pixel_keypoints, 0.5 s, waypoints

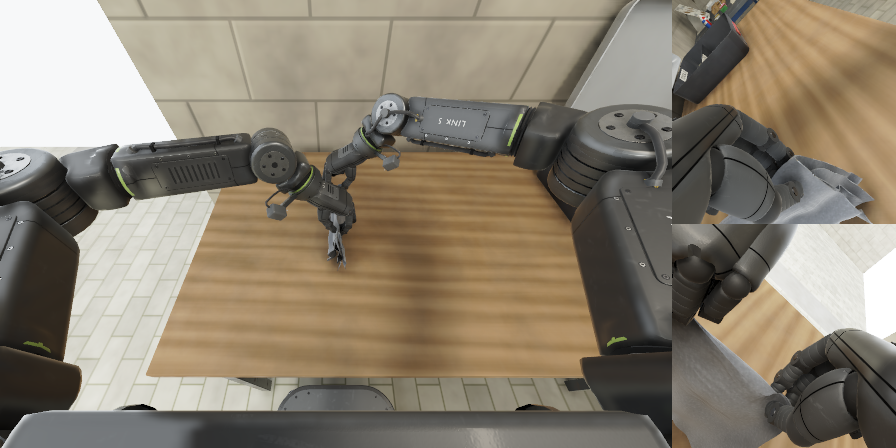R 8 -82 581, -2 61 79, -100 -3 0, 0, tips 15 37 102, 19 50 105, 4 48 104, -9 36 47, -18 35 42. L 1 10 512, 1 61 79, -100 2 0, 1, tips 13 -35 102, 20 -48 104, 5 -48 104, -8 -36 47, -18 -35 43. Base. Head 0 52. Camera 549, 0 -61 -79

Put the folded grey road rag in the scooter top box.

R506312394508396412499396411t500512495i499493498m500493497r500499500l500500500 L503369375499454399506453400t501486494i499508497m500507497r500501501l500500501 B500500500
